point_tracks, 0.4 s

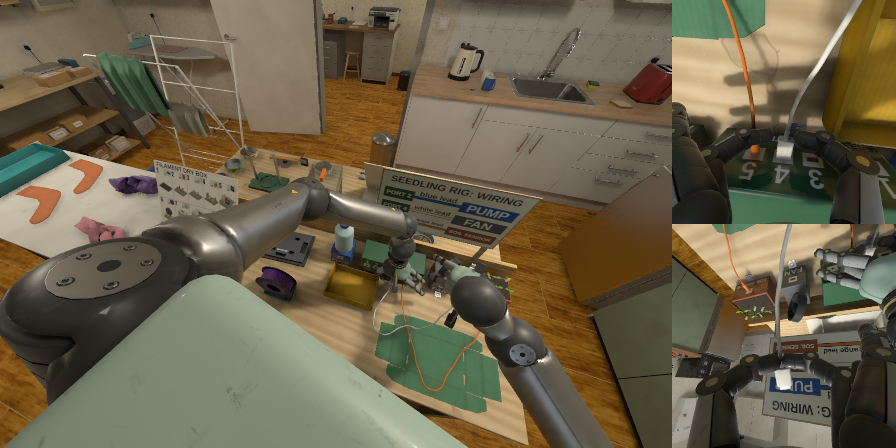R 335 145 575, 45 8 89, -81 -37 44, 0, tips 0 -13 129, 23 87 141, 0 5 131, -23 87 140. L 215 215 840, 9 64 77, -94 -19 27, 21, tips 0 20 129, 23 -102 129, 0 -19 131, -23 -102 129. Base. Camera 837, 0 -63 -78
0: (469.5, 287.4, 0.468)
1: (469.6, 281.3, 0.571)
2: (461.2, 277.5, 0.580)
3: (0.000, -0.013, 0.129)
4: (0.023, 0.087, 0.141)
5: (0.000, 0.005, 0.131)
6: (-0.023, 0.087, 0.140)
10: (396.1, 264.5, 0.748)
11: (386.9, 278.9, 0.845)
12: (397.8, 281.8, 0.834)
13: (0.000, 0.020, 0.129)
14: (0.023, -0.102, 0.129)
15: (0.000, -0.019, 0.131)
16: (-0.023, -0.102, 0.129)
base: (0.000, 0.000, 0.000)

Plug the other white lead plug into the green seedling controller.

0: (466.4, 290.4, 0.522)
1: (461.3, 290.9, 0.627)
2: (453.6, 287.8, 0.635)
3: (0.000, -0.008, 0.127)
5: (0.000, -0.001, 0.127)
10: (395.5, 263.3, 0.736)
11: (385.8, 277.9, 0.834)
12: (397.8, 281.1, 0.822)
13: (0.000, 0.022, 0.129)
14: (0.023, -0.103, 0.129)
15: (0.000, -0.020, 0.131)
16: (-0.023, -0.103, 0.129)
